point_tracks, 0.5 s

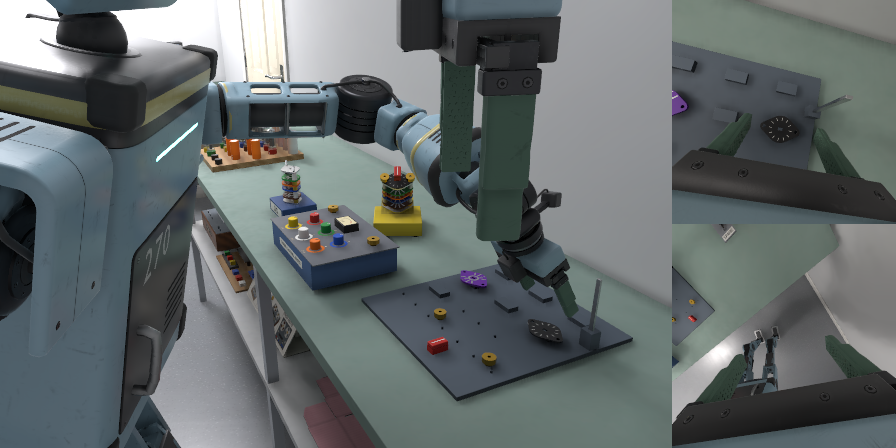R 83 -27 340, 4 93 37, -2 38 -93, 110. L 340 113 910, 49 71 50, 39 33 -86, 87. Base. Camera 547, -4 -93 -37
0: (484.0, -41.6, 0.295)
1: (453.4, 150.9, 0.400)
2: (500.1, 218.7, 0.280)
10: (522.1, 241.0, 0.851)
11: (571.5, 308.4, 0.865)
12: (524.1, 279.4, 0.956)
base: (0.000, 0.000, 0.000)

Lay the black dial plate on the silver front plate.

0: (483.0, -42.3, 0.295)
1: (452.8, 150.1, 0.401)
2: (499.1, 217.6, 0.280)
10: (521.6, 253.9, 0.858)
11: (571.1, 320.4, 0.871)
12: (524.2, 290.6, 0.963)
